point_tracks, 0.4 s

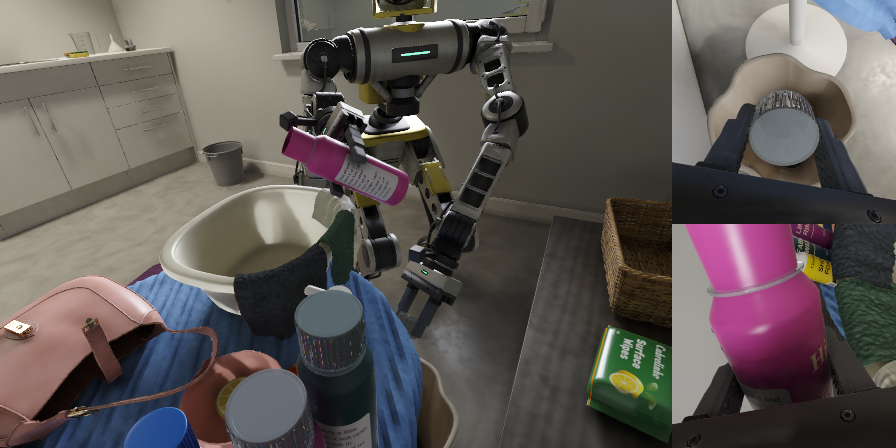R 17 -78 554, 16 69 -70, -48 68 56, 58. L 144 198 718, -44 90 3, -43 -24 87, 49. Camera 980, -8 -87 -49
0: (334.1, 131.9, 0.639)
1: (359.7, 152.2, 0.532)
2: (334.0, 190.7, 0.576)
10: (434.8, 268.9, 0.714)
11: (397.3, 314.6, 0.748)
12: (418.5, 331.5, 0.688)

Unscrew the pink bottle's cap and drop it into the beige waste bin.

0: (334.1, 131.8, 0.639)
1: (358.3, 154.0, 0.535)
2: (335.2, 188.9, 0.574)
10: (431.2, 274.3, 0.728)
11: (390.4, 315.7, 0.775)
12: (420.4, 340.1, 0.688)
